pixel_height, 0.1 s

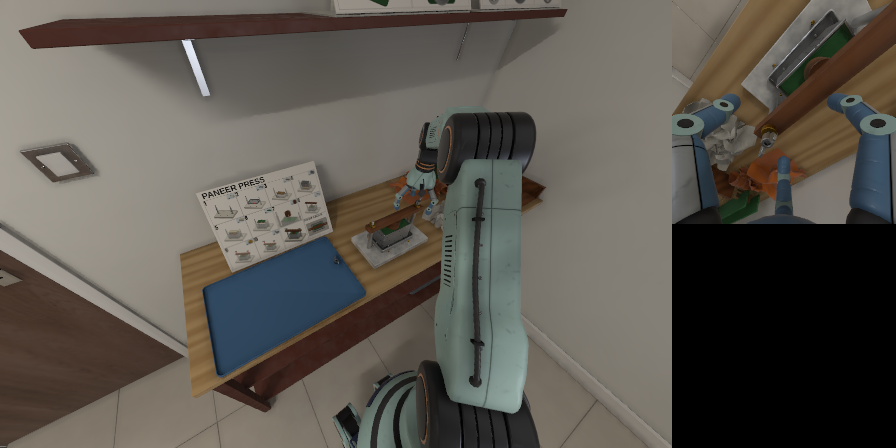R 282 535 630, 0 100 1, -72 -1 70, 108, tips 0 -62 146, 54 31 147, -54 31 147. Base. Camera 712, 0 71 70, 100 0 0

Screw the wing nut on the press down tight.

R414205179500492500501t500500501i500499500m500500500 B500500500
